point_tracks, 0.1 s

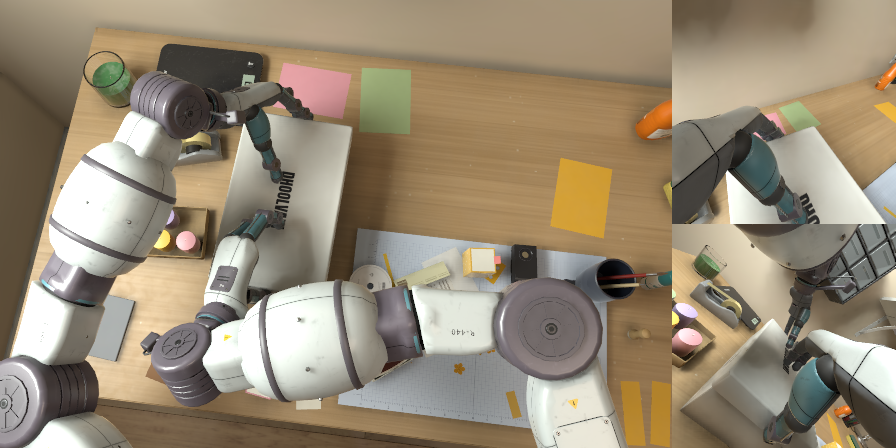R -119 60 910, 36 -3 93, 9 -99 -7, 104, tips 21 -4 153, 30 121 154, 6 120 154. L -84 -146 961, 44 54 72, -32 84 -44, 117, tips 22 11 153, 30 -126 155, 6 -126 155. Camera 1026, 0 -25 -97
0: (225.9, 265.9, 0.798)
1: (261.9, 294.4, 0.914)
2: (267.6, 222.3, 0.906)
3: (0.021, -0.004, 0.153)
4: (0.030, 0.121, 0.154)
5: (0.006, 0.120, 0.154)
10: (251.3, 93.8, 0.876)
11: (274.2, 171.9, 0.932)
12: (301.5, 112.9, 0.991)
13: (0.022, 0.011, 0.153)
14: (0.030, -0.126, 0.155)
15: (0.006, -0.126, 0.155)

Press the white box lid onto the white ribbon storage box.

0: (228.2, 264.3, 0.806)
1: (264.2, 287.7, 0.922)
2: (269.0, 225.0, 0.914)
3: (0.022, 0.013, 0.155)
10: (252.1, 97.9, 0.886)
11: (275.6, 172.0, 0.944)
12: (300.1, 120.4, 0.998)
13: (0.022, 0.011, 0.152)
14: (0.030, -0.117, 0.157)
15: (0.005, -0.122, 0.155)
